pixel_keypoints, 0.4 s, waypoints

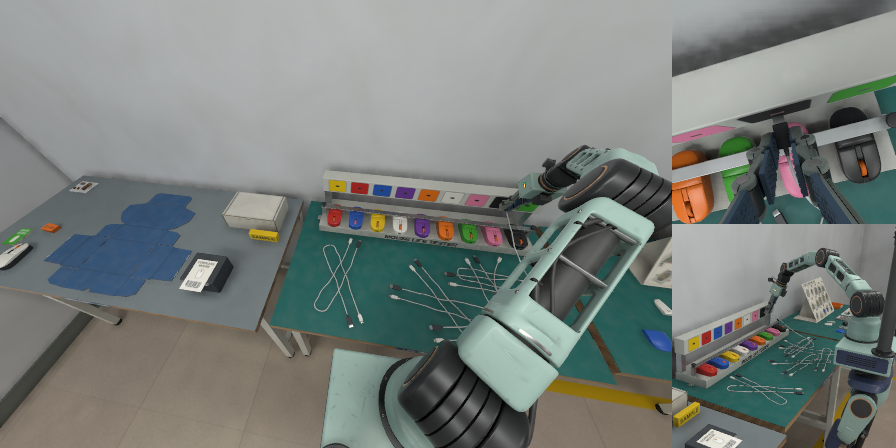R 637 -65 830, 5 32 95, 99 13 -10, 15. Base. Camera 771, 0 -65 -76

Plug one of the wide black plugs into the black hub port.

R693447513666468511671469513 B500500500
